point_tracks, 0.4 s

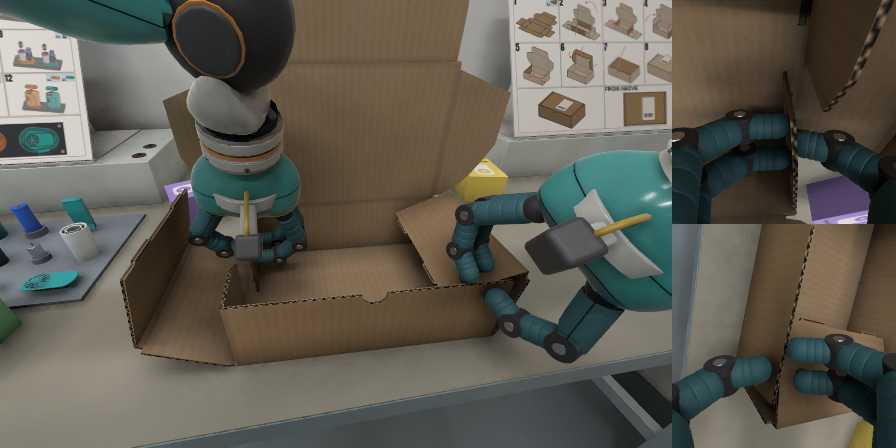R 124 54 255, -34 46 82, -36 -87 33, 11, tips 0 -17 127, 12 10 129, -12 13 128. L -94 35 337, -15 62 77, -98 2 -21, 0, tips 0 12 129, 12 -5 130, -12 -3 129. Base. Head 0 33. Camera 253, 0 -84 -55
0: (637.8, 220.8, 0.156)
1: (484.1, 300.7, 0.249)
2: (465.4, 267.4, 0.260)
3: (0.000, -0.017, 0.127)
4: (0.012, 0.010, 0.129)
5: (-0.012, 0.013, 0.128)
10: (246.3, 175.7, 0.245)
11: (246.5, 252.8, 0.335)
12: (264.1, 252.0, 0.339)
13: (0.000, 0.012, 0.129)
14: (0.012, -0.005, 0.130)
15: (-0.012, -0.003, 0.129)
base: (0.000, 0.000, 0.000)
head: (0.000, 0.579)

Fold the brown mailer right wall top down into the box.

0: (616.3, 208.8, 0.167)
1: (497.2, 321.9, 0.247)
2: (450.3, 248.3, 0.276)
3: (0.000, -0.040, 0.134)
4: (0.012, 0.036, 0.136)
5: (-0.012, 0.042, 0.136)
10: (248.3, 183.8, 0.249)
11: (247.5, 258.3, 0.338)
12: (264.9, 257.6, 0.342)
13: (0.000, -0.007, 0.116)
14: (0.012, 0.010, 0.121)
15: (-0.012, 0.009, 0.121)
